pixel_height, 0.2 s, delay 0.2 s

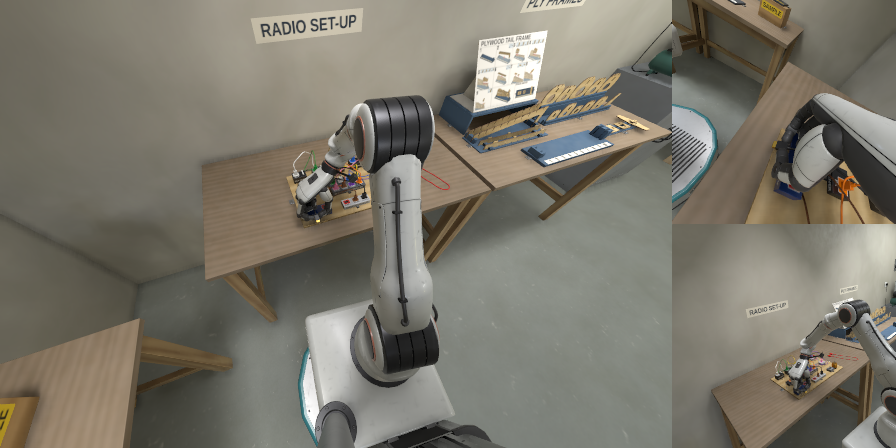R -75 689 525, 7 98 -16, -94 1 -34, 3, tips 25 48 155, 26 82 156, 9 63 93, -14 60 83, -31 58 75. Base. Camera 715, 0 81 58, 100 0 0

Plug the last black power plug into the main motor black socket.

R315217022500500500497t500506498i501494497m500501496r499502496l500502497 B500500500
